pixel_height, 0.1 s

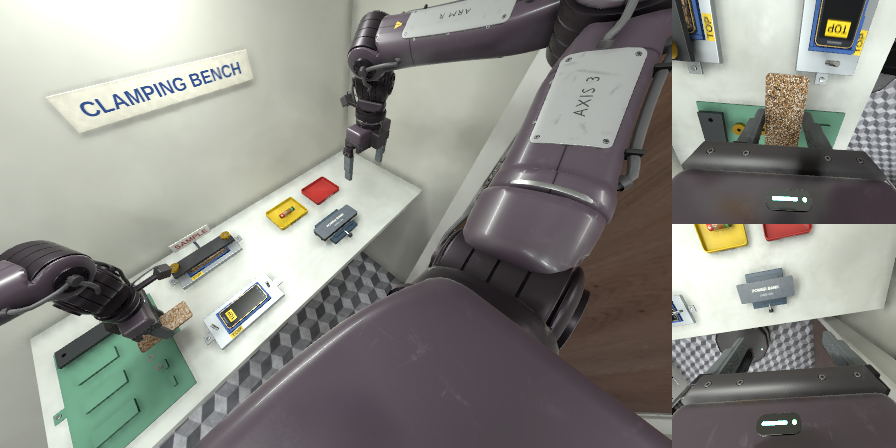R 79 383 513, 0 100 0, 74 0 67, 110. L -420 575 150, 0 100 0, 72 0 -70, 53. Base. Camera 661, 0 78 63, 100 0 0

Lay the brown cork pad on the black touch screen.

R363165278500500500500 L190312085500500500496 B500500500
